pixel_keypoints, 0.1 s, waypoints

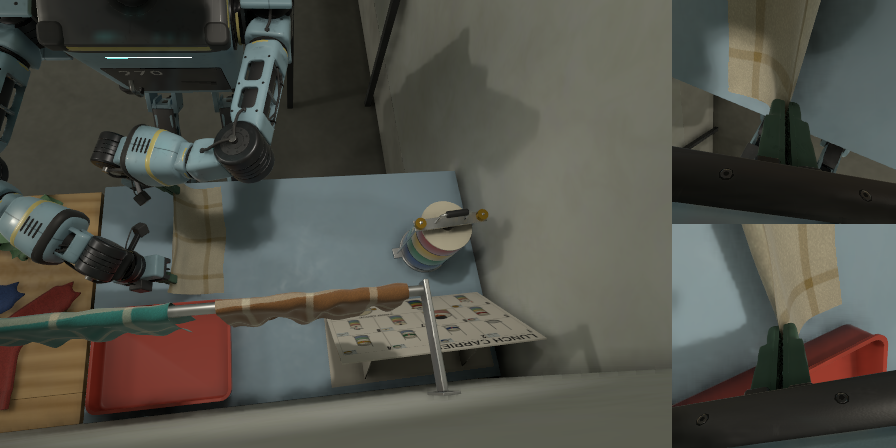R -396 132 1019, 29 31 90, 95 -17 -25, 2. L -419 -88 1102, 28 31 91, -96 18 24, 2. Base. Camera 1106, 10 -36 -93

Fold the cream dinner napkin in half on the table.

R295568512326584511332583513 L302422511330452510335450512 B500500500
